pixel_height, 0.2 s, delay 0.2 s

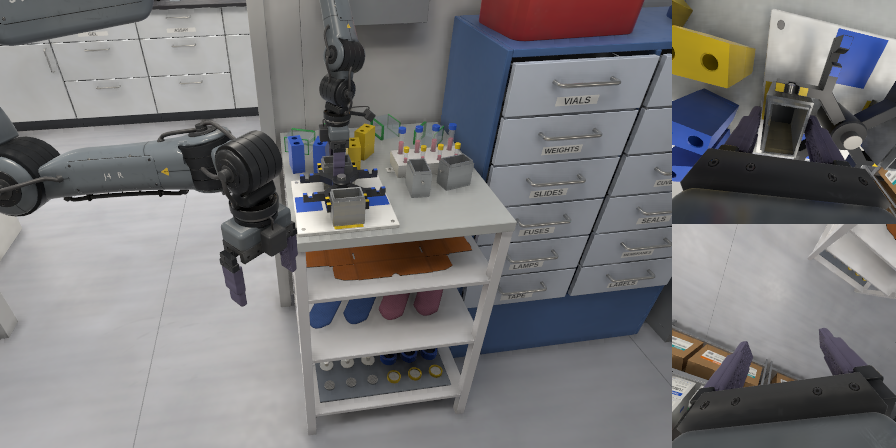R -118 503 543, 0 100 0, 67 0 74, 94. L -3 607 1100, -2 100 0, 15 0 -99, 62. Base. Camera 679, -1 59 81, 100 1 0

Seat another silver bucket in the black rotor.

R264277176 L337149117 B500500500
